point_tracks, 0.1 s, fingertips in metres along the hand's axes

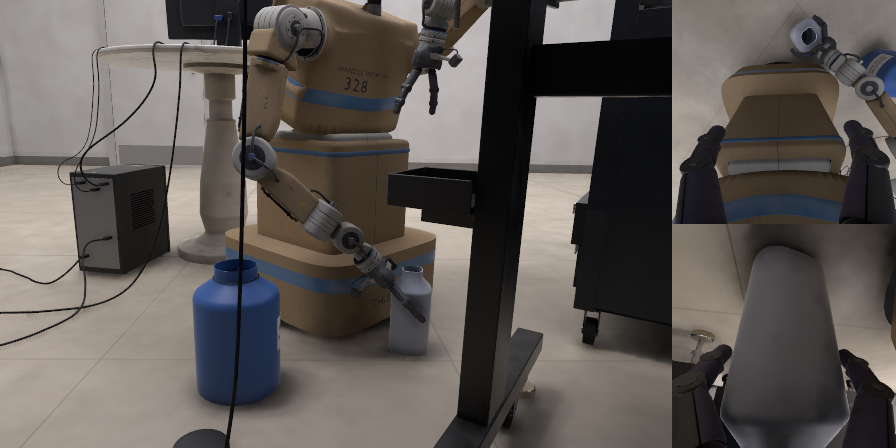R 181 196 1142, 66 70 26, -14 -22 97, 115, tips 0 -66 146, 0 66 146. L 192 -278 1149, -18 91 37, -69 15 -71, 126, tips 0 75 146, 0 -74 147. Camera 547, 2 -98 -22
0: (378.6, 271.1, 1.112)
1: (419.5, 316.7, 1.077)
2: (403.0, 294.7, 1.207)
3 thumb: (0.000, -0.066, 0.146)
4 index: (0.000, 0.066, 0.146)
10: (427.3, 55.7, 1.105)
11: (396.8, 107.0, 1.097)
12: (431.5, 108.3, 1.201)
13 thumb: (0.000, 0.075, 0.146)
14 index: (0.000, -0.074, 0.147)

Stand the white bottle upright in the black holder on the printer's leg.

0: (378.3, 271.3, 1.111)
1: (419.0, 316.8, 1.077)
2: (402.7, 295.0, 1.207)
4 index: (0.000, 0.066, 0.147)
10: (427.4, 55.9, 1.105)
11: (396.9, 107.2, 1.097)
12: (431.5, 108.4, 1.201)
